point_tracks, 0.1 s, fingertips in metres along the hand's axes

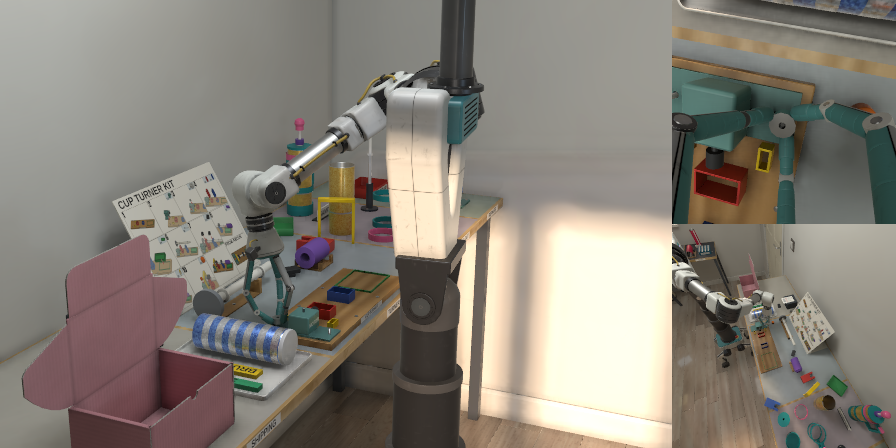R -129 206 2151, 16 96 22, -70 -5 71, 21, tips 0 -18 199, 15 5 198, -13 11 199. Base. Camera 869, 0 -96 -30
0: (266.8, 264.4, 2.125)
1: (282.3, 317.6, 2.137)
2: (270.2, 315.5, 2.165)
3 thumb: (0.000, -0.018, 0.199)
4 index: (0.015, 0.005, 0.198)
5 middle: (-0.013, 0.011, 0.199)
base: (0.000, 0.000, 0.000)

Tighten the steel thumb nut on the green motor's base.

0: (267.2, 265.0, 2.126)
1: (280.2, 317.8, 2.143)
2: (273.0, 316.5, 2.160)
3 thumb: (0.000, 0.010, 0.188)
4 index: (-0.022, -0.004, 0.182)
5 middle: (0.014, -0.017, 0.183)
